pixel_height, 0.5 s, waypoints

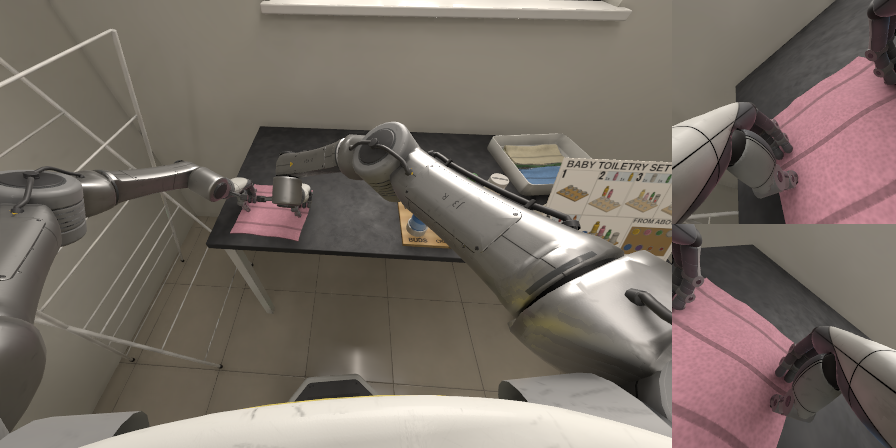R -128 670 585, 1 100 3, 15 -3 99, 25, tips 15 30 134, 25 71 135, 7 72 135, -11 72 131. L -315 673 613, 1 100 3, -14 3 -99, 25, tips 15 -30 134, 25 -71 135, 6 -71 135, -11 -72 132. Base. Head -4 52. Camera 691, 0 79 61, 100 0 0

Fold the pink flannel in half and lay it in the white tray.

R299209015500500500501t500500500i500501500m499500501r500499500 L249204014500500500501t500499500i500499500m501498500r500501500 B500500500
